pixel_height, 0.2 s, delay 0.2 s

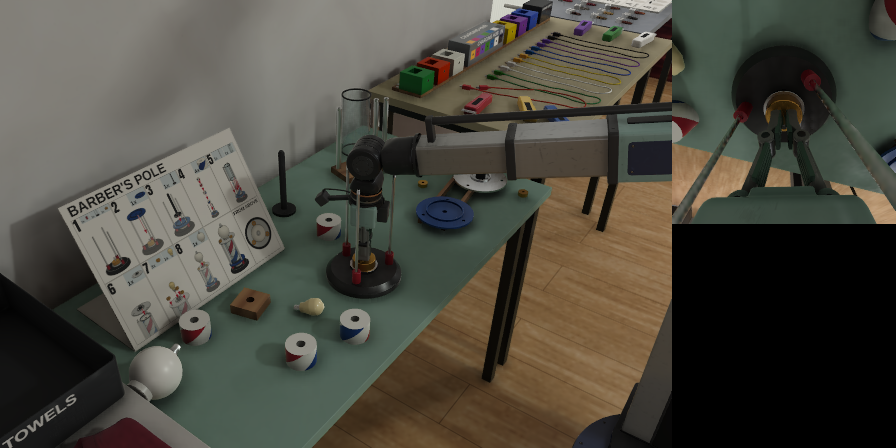R 63 830 1116, 0 100 0, 23 0 97, 6. Base. Camera 893, 0 56 83, 100 0 0

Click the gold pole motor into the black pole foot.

R363250066500500500540 B500500500
